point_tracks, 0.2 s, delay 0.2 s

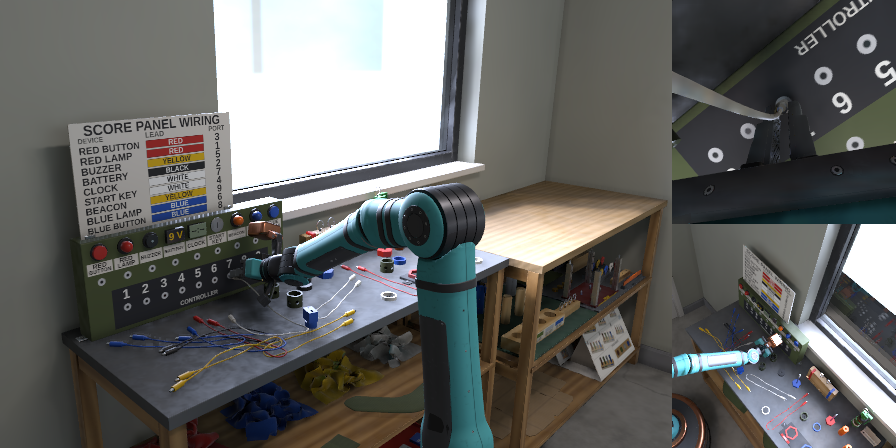R -271 137 1621, -78 14 61, -63 -22 -75, 11. Camera 1508, 1 -96 -28
0: (266.8, 269.3, 1.547)
1: (239.9, 274.2, 1.632)
2: (231.4, 272.5, 1.610)

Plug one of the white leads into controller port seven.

0: (266.8, 269.5, 1.548)
1: (241.9, 274.8, 1.638)
2: (229.5, 272.3, 1.605)
